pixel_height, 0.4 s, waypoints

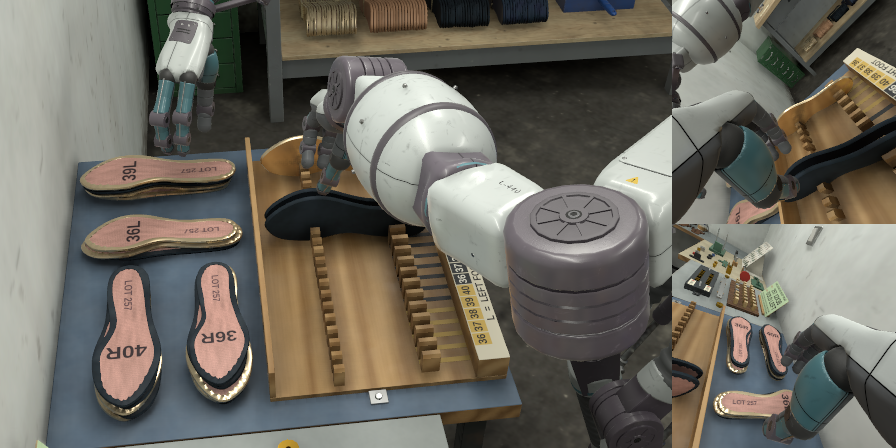R -208 834 1165, -2 96 -26, -27 -26 -93, 77, tips 21 9 154, 30 107 155, 6 107 155. L -15 857 1105, -26 97 1, 18 5 -98, 34, tips 22 -30 153, 30 -84 155, 6 -84 154. Base. Camera 993, 0 66 75, 100 -1 0

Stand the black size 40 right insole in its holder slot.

R160187140512556493501t500501500i500499500m500500500 L303212181514465484502t500500500i500498500m500498500 B500500500
